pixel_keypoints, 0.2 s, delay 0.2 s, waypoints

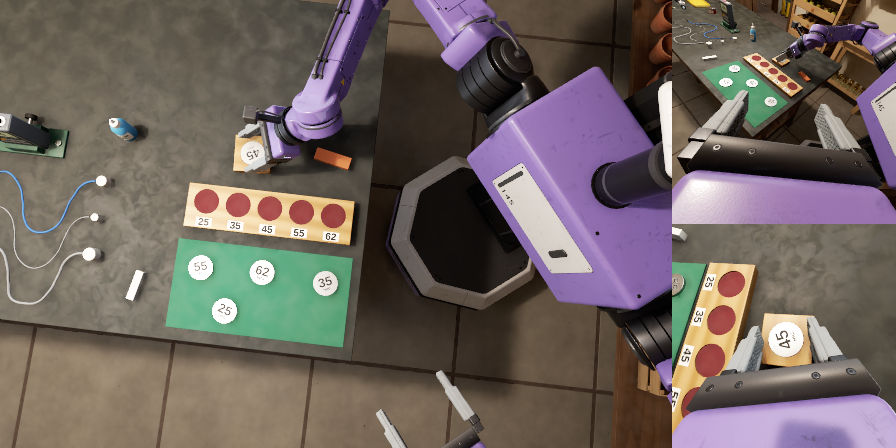R -174 -147 981, -69 22 69, -19 -97 12, 62. L 115 259 717, -49 -74 46, 84 -54 5, 94. Camera 991, 0 -11 -99

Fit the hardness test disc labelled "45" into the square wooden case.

R450356493417419493409357493 L626868500
